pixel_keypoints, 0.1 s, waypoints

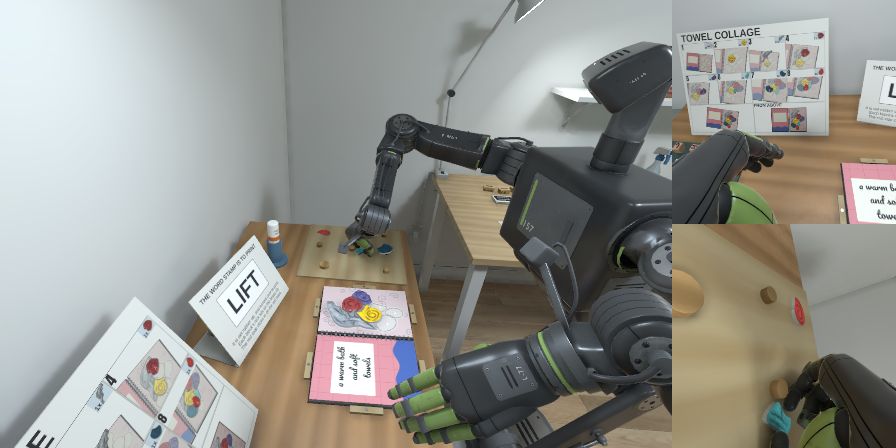R 83 80 1027, 31 66 69, -59 -43 68, 10, tips 18 29 107, 18 65 108, 7 43 75, -10 40 66, -21 39 60. L 130 204 433, -20 52 83, 93 -17 33, 96, tips 15 12 123, 21 -106 124, 4 -106 125, -13 -107 122, -28 -104 102. Base. Camera 1454, 3 -85 -52

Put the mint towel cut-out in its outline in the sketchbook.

R515500500528540503524535497t500503500i501492500m500500500r500500500l500500500 L653714498635715499561759499t500500500i500500500m500500500 B500500500
